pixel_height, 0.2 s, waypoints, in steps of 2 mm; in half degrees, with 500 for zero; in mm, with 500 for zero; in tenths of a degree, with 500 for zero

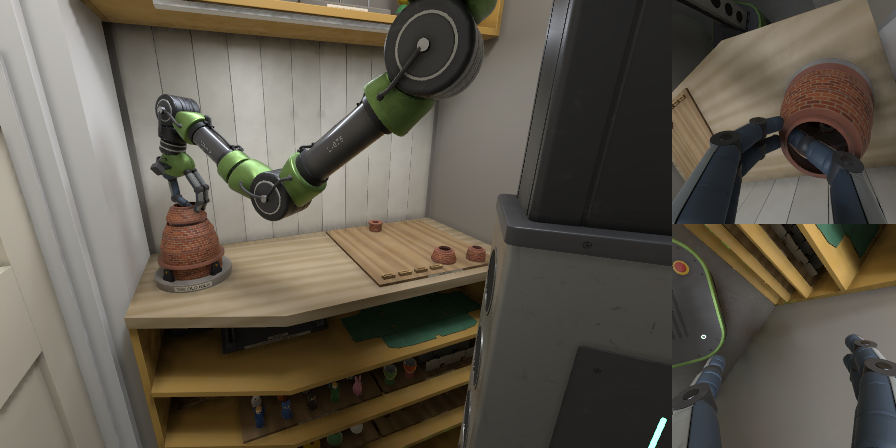R 536 501 584, 10 89 45, 38 -45 81, 126, tips 0 -75 146, 12 74 147, -12 74 147. L -367 218 791, 34 94 -8, -92 35 19, 1, tips 0 10 144, 12 -8 146, -12 -8 146. Base. Camera 1239, 0 32 95, 100 0 0

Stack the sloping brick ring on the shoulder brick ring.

R570349369500500500500i500500500m500500500 L195208507500500500499t500478488i500518491m500520490 B500500500
